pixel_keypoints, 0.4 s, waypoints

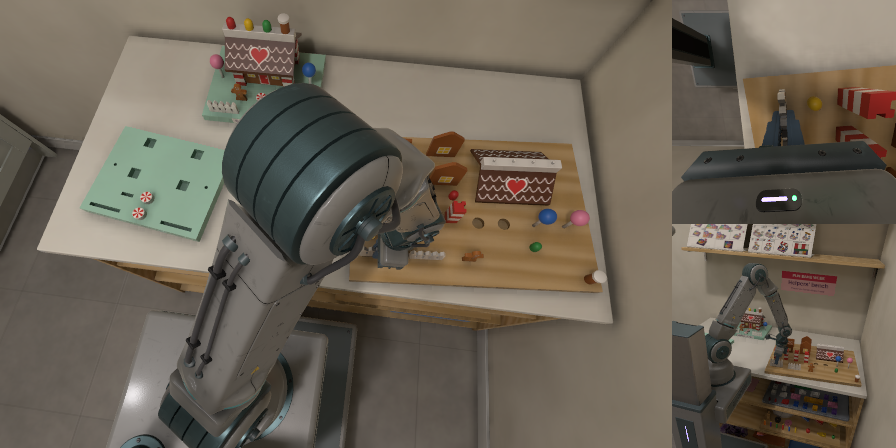R 93 60 768, -17 33 93, 4 -94 34, 8. Base. Camera 797, 0 -34 -94

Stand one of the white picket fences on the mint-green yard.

R534499461519533469519520466 B500500500
